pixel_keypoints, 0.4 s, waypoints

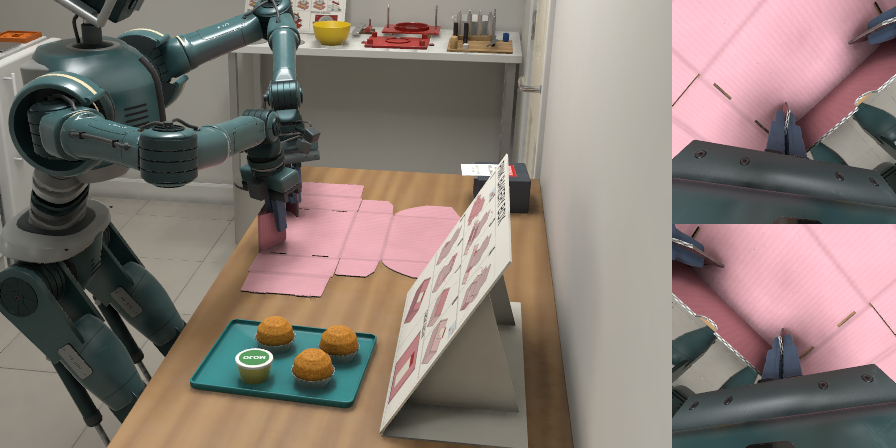R -110 -1 1799, 13 84 52, 76 25 -60, 2. L -87 -56 1937, 8 98 20, -91 15 -37, 2. Base. Camera 723, 0 -93 -38

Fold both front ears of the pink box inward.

R435420496441496501454510485 L455372503455461499473451510 B500500500
